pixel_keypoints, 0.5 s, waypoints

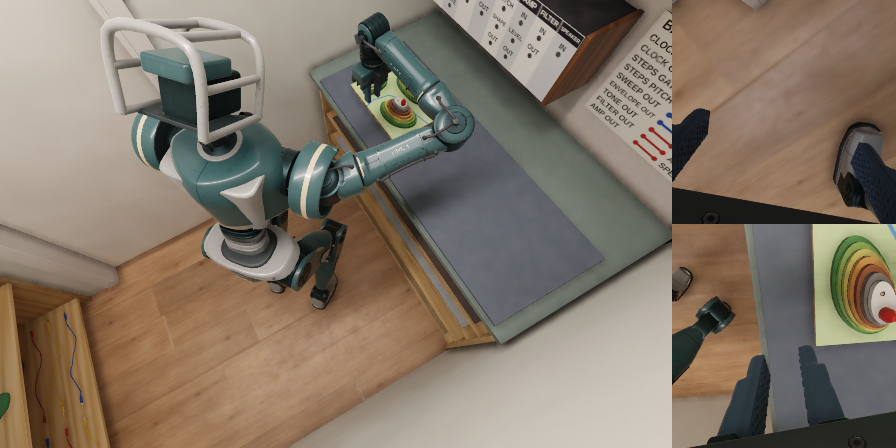R 108 -380 979, 9 38 92, 80 -58 16, 24. L -478 -75 1629, 8 37 92, 93 30 -20, 110. Base. Camera 1773, -8 -38 -92

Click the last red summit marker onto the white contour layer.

done
